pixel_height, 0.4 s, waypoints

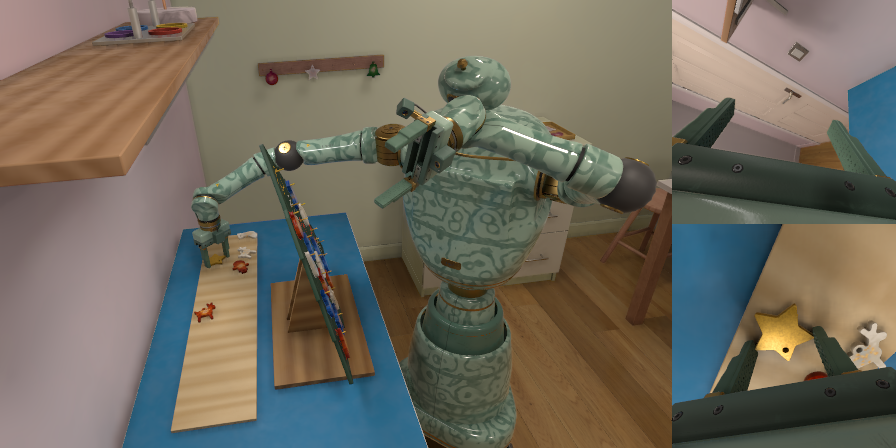R -422 839 1286, 0 100 0, 64 0 77, 66. L 70 300 683, -72 16 -68, -11 94 33, 110. Base. Camera 862, -2 49 87, 100 4 0

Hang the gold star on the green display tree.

R214246076498510498490 L388173562500500500501
